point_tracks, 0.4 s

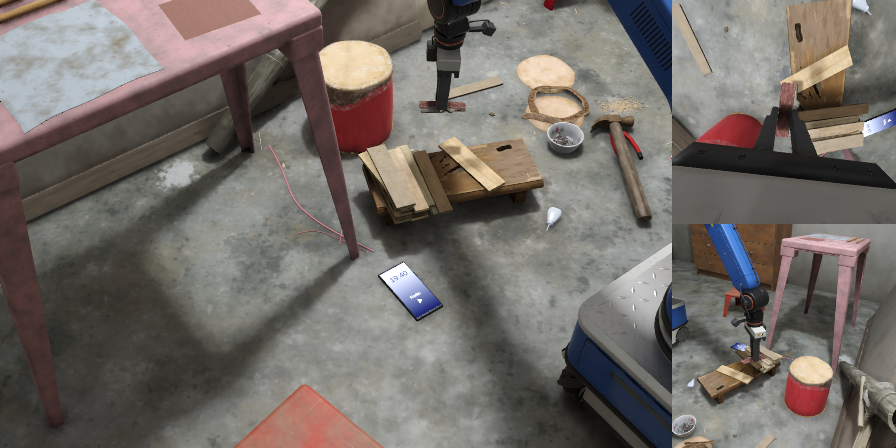R 242 -284 2019, 0 66 75, -4 75 -66, 22. Camera 1556, -1 -66 -75
0: (445.6, 57.7, 1.929)
1: (440.1, 93.6, 2.032)
2: (440.9, 105.5, 2.005)

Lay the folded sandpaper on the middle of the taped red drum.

0: (409.8, 32.2, 1.949)
1: (406.8, 68.9, 2.053)
2: (403.5, 79.6, 2.028)
